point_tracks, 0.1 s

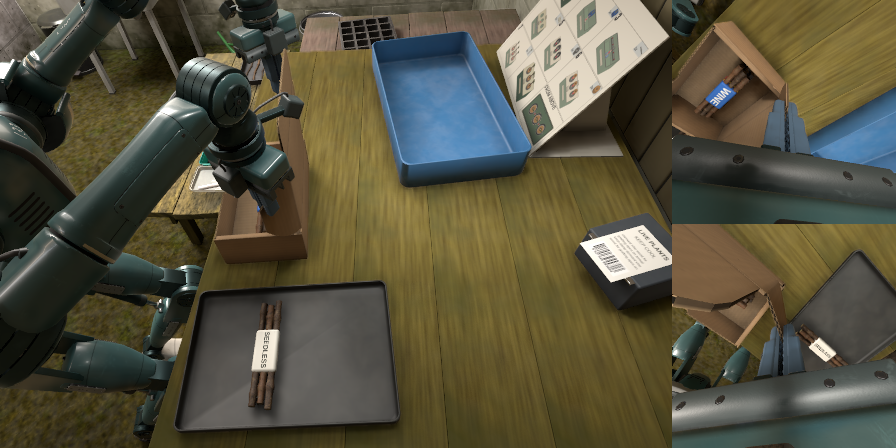R -100 -28 621, 14 54 83, 81 42 -41, 2. L -111 -270 813, 15 67 73, 77 -54 33, 2. Base. Camera 1515, -8 -62 -78
0: (240.8, 148.2, 0.522)
1: (261.9, 200.9, 0.626)
2: (272.9, 206.9, 0.617)
10: (260.5, 21.1, 0.726)
11: (282.6, 81.8, 0.817)
12: (273.2, 86.6, 0.809)
base: (0.000, 0.000, 0.000)

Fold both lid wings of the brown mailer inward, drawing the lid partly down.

0: (236.1, 144.7, 0.528)
1: (258.5, 197.5, 0.632)
2: (268.6, 205.9, 0.620)
10: (255.3, 24.2, 0.720)
11: (278.9, 83.6, 0.814)
12: (269.7, 90.0, 0.803)
